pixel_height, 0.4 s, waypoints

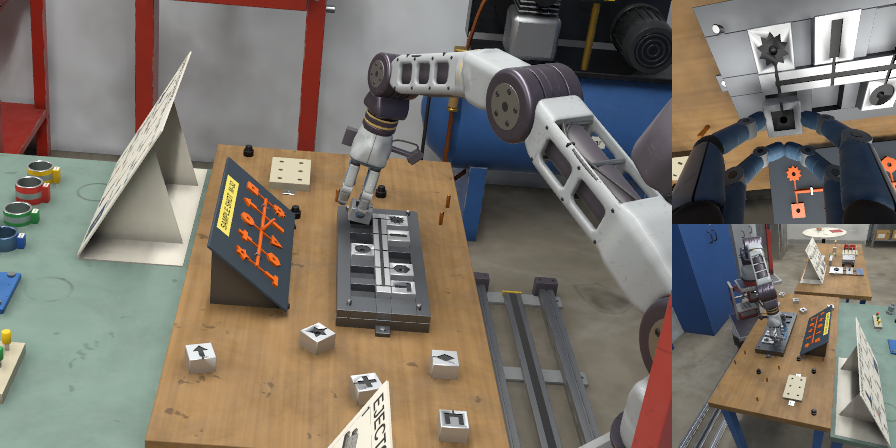R 105 894 1820, -21 98 1, -12 -1 -99, 34, tips 19 -25 146, 18 25 146, -18 6 141, -18 -6 141. Base. Camera 967, 4 46 89, 100 -8 0

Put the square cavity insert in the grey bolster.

R351198078503501472485t500520493i500471489m500494497r500506497 B500500500
